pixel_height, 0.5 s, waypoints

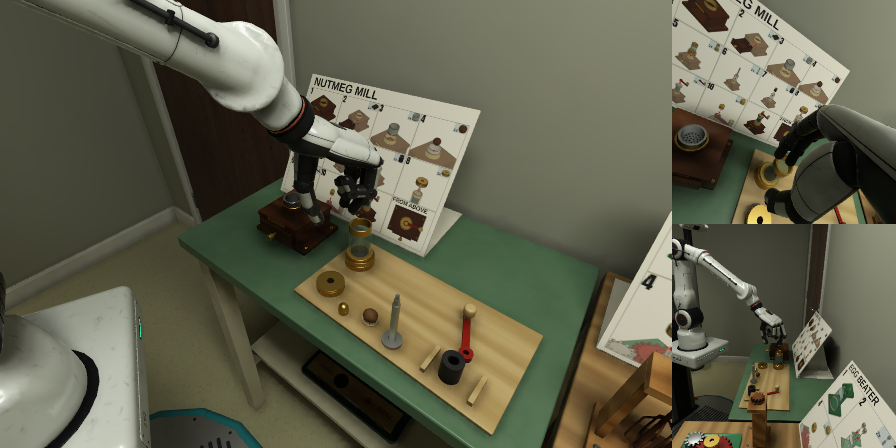R -11 364 514, -1 100 0, 80 0 60, 46, tips 21 32 176, 34 100 178, 9 100 178, -14 57 94, -30 56 84. Base. Camera 513, -1 61 79, 100 2 0

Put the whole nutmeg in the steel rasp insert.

R367260115500436499499t500499501m500500500r500500500l500500500 B500500500
